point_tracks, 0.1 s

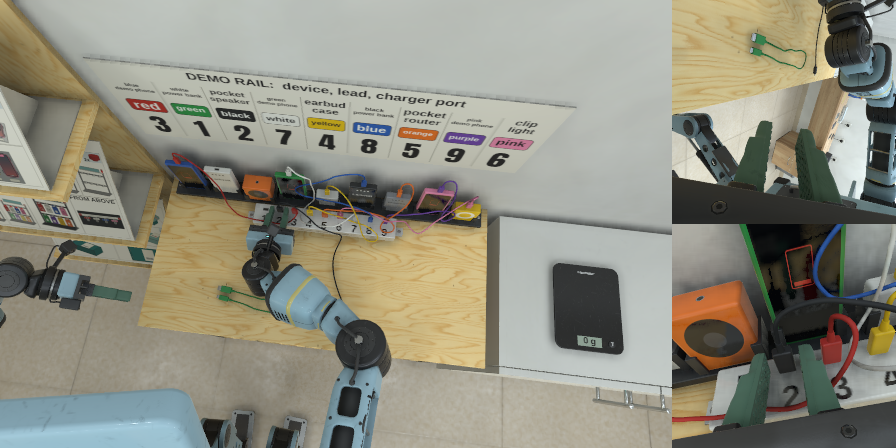R -149 -31 1132, 12 -73 67, 99 12 -4, 27. L -462 158 944, 86 26 45, 50 -20 -84, 22. Base. Camera 1123, 0 -30 -95
0: (267.8, 246.3, 1.052)
1: (269.2, 210.2, 1.133)
2: (286.8, 212.3, 1.131)
10: (61.0, 284.3, 0.890)
11: (124.4, 294.5, 0.926)
12: (122.7, 295.6, 0.961)
base: (0.000, 0.000, 0.000)

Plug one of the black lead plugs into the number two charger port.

0: (266.6, 251.2, 1.043)
1: (268.0, 214.7, 1.125)
2: (285.7, 216.9, 1.123)
10: (61.2, 284.3, 0.890)
11: (124.5, 294.6, 0.926)
12: (122.8, 295.7, 0.962)
